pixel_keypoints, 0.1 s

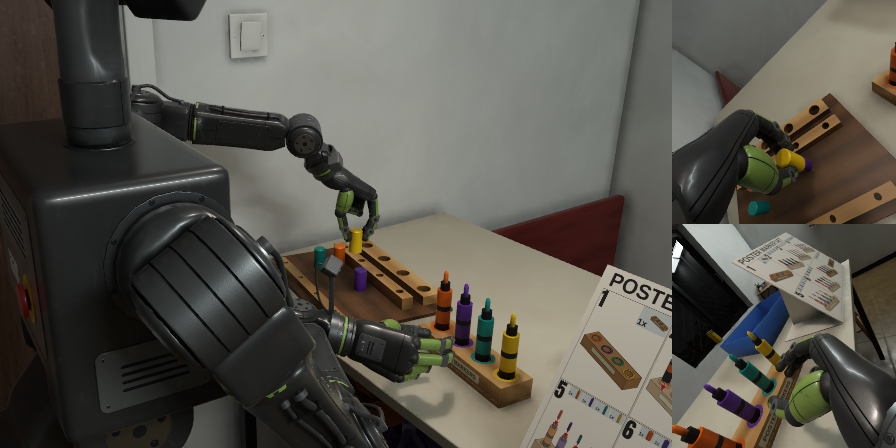R 154 180 1106, 77 6 64, 60 30 -74, 33, tips 15 23 124, 24 70 125, 6 71 125, -10 40 66, -22 39 59. L 38 19 1374, -3 95 32, -91 10 -39, 17, tips 16 -31 124, 24 -63 125, 6 -63 125, -10 -41 58, -21 -40 52. Base. Camera 1405, 2 -93 -36

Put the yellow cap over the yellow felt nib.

R541676500587662499608681502t500500500i500501500m500500500r500500499l500500500 L539419467530514468541512464t502483494i498509497m500509496r500499499l500500499 B500500500
